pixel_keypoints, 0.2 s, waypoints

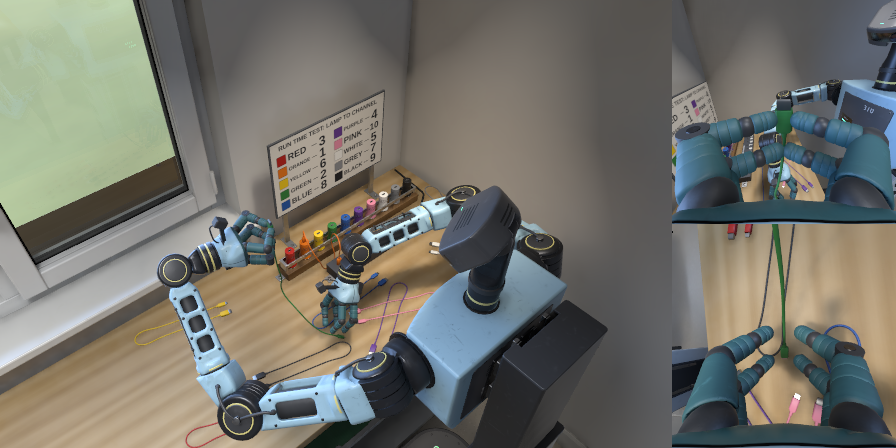R -2 269 1489, -24 93 28, -53 -37 77, 20, tips 18 -18 131, 19 18 131, -19 19 131, -19 -19 131. L -124 15 1168, 87 -35 33, 48 61 -63, 10, tips 19 13 108, 19 -13 108, -19 -7 109, -19 7 109. Base. Camera 1294, -2 -71 -70

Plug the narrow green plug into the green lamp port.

R504598502499665500489652504t500499500i500500500m500501500r500501500 L387541500442514503438504497t500499499i500503498m500505497r500495497 B500500500
